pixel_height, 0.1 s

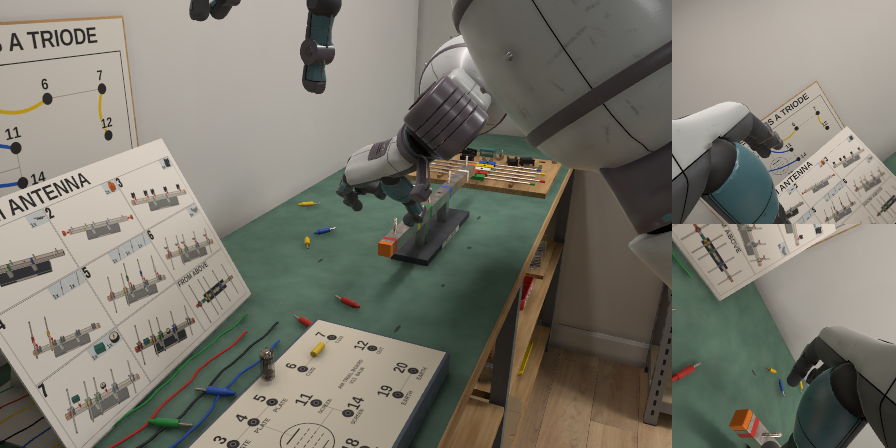R 80 345 937, 22 82 53, -88 -7 47, 49, tips 25 12 148, 22 109 151, 9 54 93. L -71 45 607, -34 91 25, 72 42 -54, 119, tips 21 14 152, 30 -130 154, 6 -130 154. Base. Camera 498, 0 37 93, 100 0 0

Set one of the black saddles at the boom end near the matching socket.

R383210153500500500534t498475505i501518503m500500500 L261036452t500500500
